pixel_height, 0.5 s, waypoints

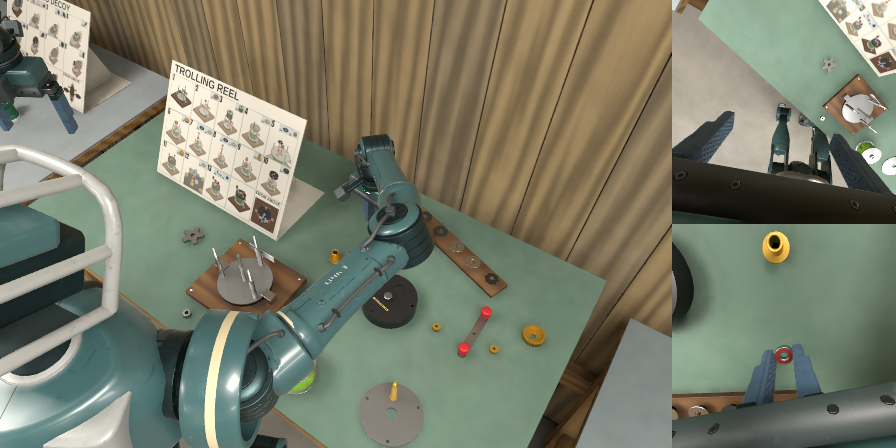R 58 928 793, 1 100 0, -71 1 71, 20. L -536 575 724, 0 100 -1, 99 0 -11, 110. Base. Camera 990, -2 77 64, 100 3 0

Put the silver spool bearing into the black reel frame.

R327215135500592499490 L037123415 B500500500
